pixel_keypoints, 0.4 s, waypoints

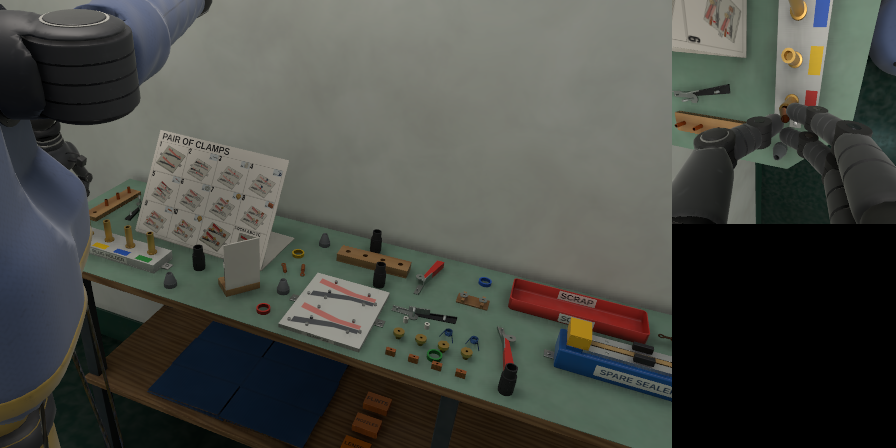R -689 -60 1509, 7 76 65, -38 62 -69, 0, tips 0 -12 177, 15 12 179, -15 6 177. Base. Camera 863, 6 -87 -49

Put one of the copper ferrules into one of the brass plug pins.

R226411500247462502240470499t500505498i500493497m500501500 B500500500
